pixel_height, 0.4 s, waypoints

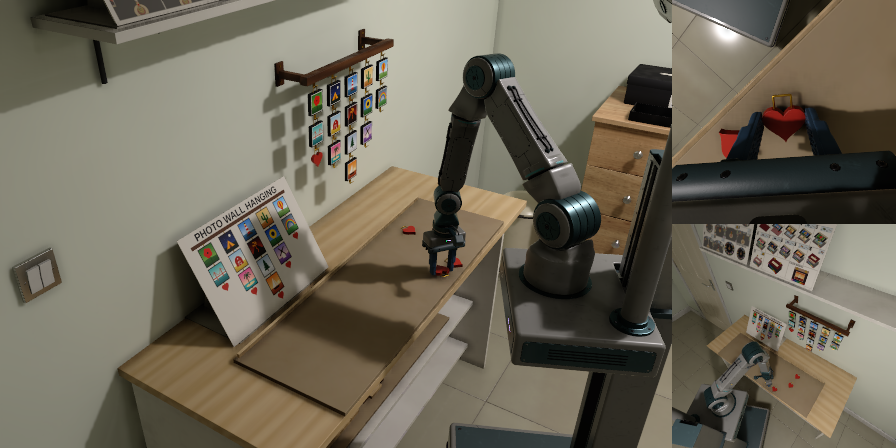R 290 1025 1499, 0 100 -1, -94 0 -33, 45. Base. Camera 1061, -1 50 86, 100 1 0

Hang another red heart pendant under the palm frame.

R428240105520539514492 B500500500
